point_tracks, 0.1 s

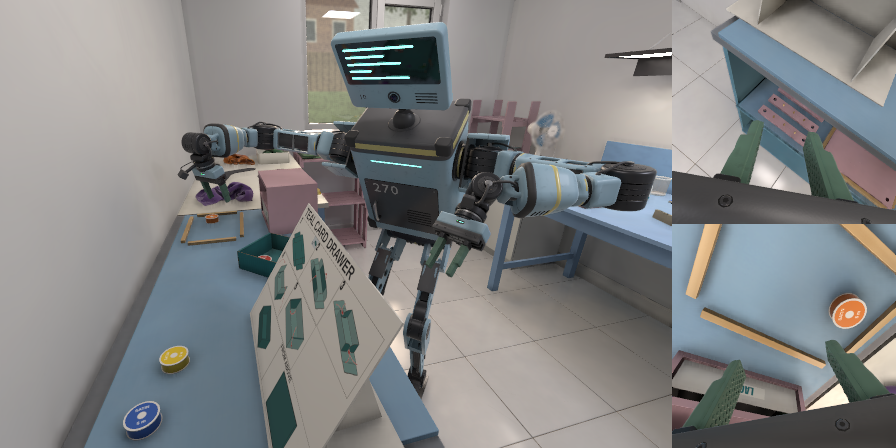R -431 -100 1201, 14 80 58, -86 -19 47, 79. L 234 95 731, -53 83 -17, -67 -29 68, 40. Base. Camera 509, 1 -92 -38
0: (205.6, 166.4, 1.130)
1: (227.3, 197.9, 1.178)
2: (208.5, 193.8, 1.224)
10: (464.7, 221.1, 0.751)
11: (428.0, 260.4, 0.751)
12: (452.0, 270.7, 0.710)
base: (0.000, 0.000, 0.000)

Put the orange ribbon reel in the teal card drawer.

0: (203.2, 169.2, 1.175)
1: (222.0, 200.9, 1.212)
2: (206.3, 196.0, 1.266)
10: (464.6, 220.8, 0.751)
11: (428.0, 260.1, 0.751)
12: (452.0, 270.3, 0.710)
